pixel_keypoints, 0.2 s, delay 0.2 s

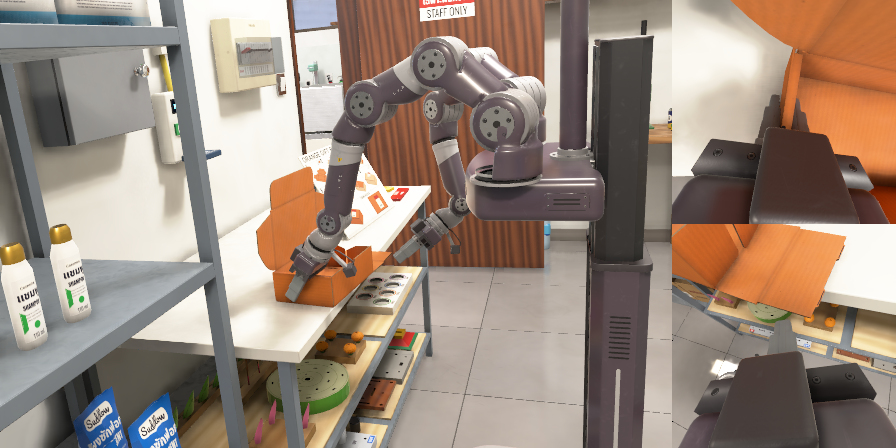R 178 92 1713, -75 65 9, -11 -25 96, 0. L -97 163 1447, -42 78 47, 44 -28 85, 14. Base. Camera 1339, -9 -96 -27

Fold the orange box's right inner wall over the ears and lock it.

R589514502557557502555554502 L479549502461602499456608505 B500500500
